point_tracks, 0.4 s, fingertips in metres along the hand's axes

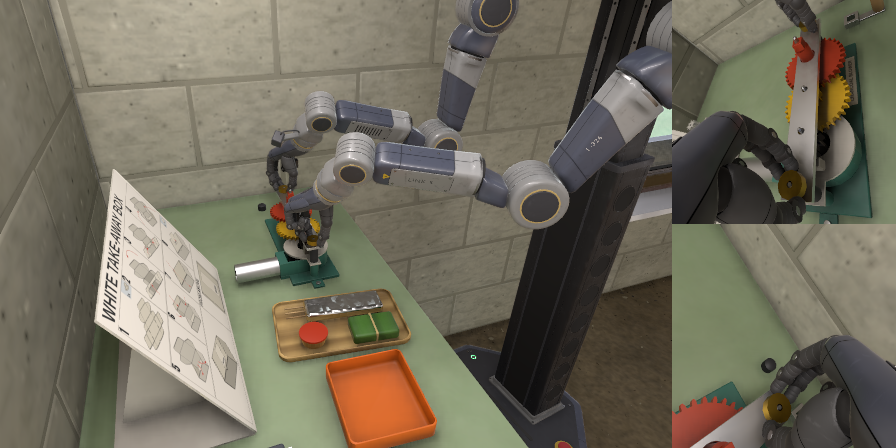R -129 -93 1136, 0 86 51, -75 -34 56, 24, tips 15 27 124, 24 66 125, 6 66 125, -11 40 66, -22 39 59. L -47 27 934, -1 86 51, 75 34 -56, 22, tips 15 -27 124, 24 -64 126, 7 -64 126, -10 -40 66, -22 -39 59. Base. Camera 601, 1 -86 -51
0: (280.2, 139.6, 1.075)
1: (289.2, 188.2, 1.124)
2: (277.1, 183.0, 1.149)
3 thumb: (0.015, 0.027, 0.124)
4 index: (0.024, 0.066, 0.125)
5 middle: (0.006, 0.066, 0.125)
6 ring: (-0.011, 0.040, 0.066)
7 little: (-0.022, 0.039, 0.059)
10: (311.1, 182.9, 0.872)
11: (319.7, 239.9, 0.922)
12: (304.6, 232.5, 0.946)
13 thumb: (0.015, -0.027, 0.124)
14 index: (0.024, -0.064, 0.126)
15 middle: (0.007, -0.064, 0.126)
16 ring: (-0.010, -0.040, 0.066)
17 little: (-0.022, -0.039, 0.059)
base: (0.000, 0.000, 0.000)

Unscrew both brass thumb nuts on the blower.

0: (280.3, 139.6, 1.076)
1: (288.0, 186.0, 1.135)
2: (278.2, 185.3, 1.139)
3 thumb: (0.017, 0.049, 0.117)
4 index: (0.022, 0.055, 0.122)
5 middle: (0.006, 0.055, 0.121)
6 ring: (-0.010, 0.040, 0.064)
7 little: (-0.021, 0.039, 0.057)
10: (311.2, 183.0, 0.873)
11: (318.0, 236.7, 0.932)
12: (306.8, 235.7, 0.935)
13 thumb: (0.018, -0.053, 0.115)
14 index: (0.022, -0.050, 0.121)
15 middle: (0.005, -0.052, 0.120)
16 ring: (-0.010, -0.040, 0.063)
17 little: (-0.021, -0.039, 0.056)
